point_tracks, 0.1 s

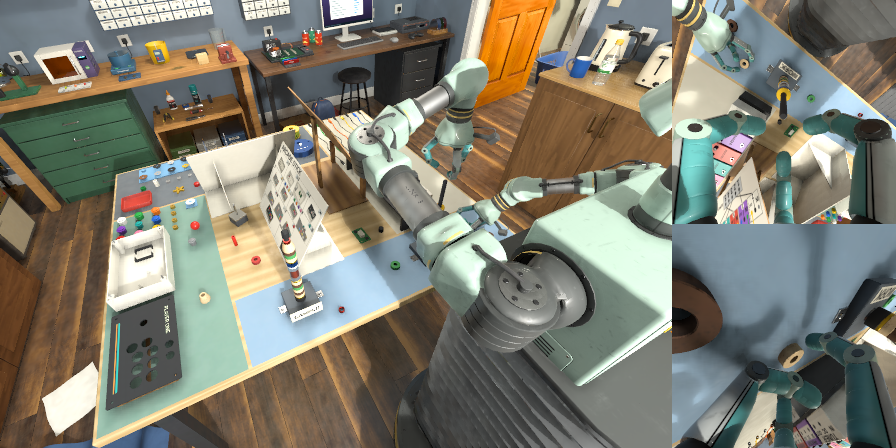R 456 21 1159, -62 56 55, -79 -44 -43, 50, tips 0 28 103, 31 18 147, -30 18 147. L 302 -148 861, 6 71 70, 0 70 -71, 44, tips 0 31 132, 26 -15 132, -26 -15 132. Base. Camera 857, -5 -71 -70
0: (487.8, 209.4, 1.093)
1: (464.8, 232.7, 1.174)
2: (453.0, 224.4, 1.143)
3: (0.000, 0.028, 0.103)
4: (0.031, 0.018, 0.147)
5: (-0.030, 0.018, 0.147)
10: (454.8, 128.2, 0.777)
11: (448.6, 175.8, 0.838)
12: (442.7, 162.2, 0.884)
13: (0.000, 0.031, 0.132)
14: (0.026, -0.015, 0.132)
15: (-0.026, -0.015, 0.132)
base: (0.000, 0.000, 0.000)

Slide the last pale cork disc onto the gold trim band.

0: (487.8, 209.4, 1.093)
1: (464.4, 232.4, 1.172)
2: (453.5, 224.7, 1.144)
4: (0.027, 0.016, 0.148)
5: (-0.026, 0.016, 0.148)
10: (454.7, 128.2, 0.777)
11: (448.6, 175.7, 0.838)
12: (442.6, 162.2, 0.884)
base: (0.000, 0.000, 0.001)
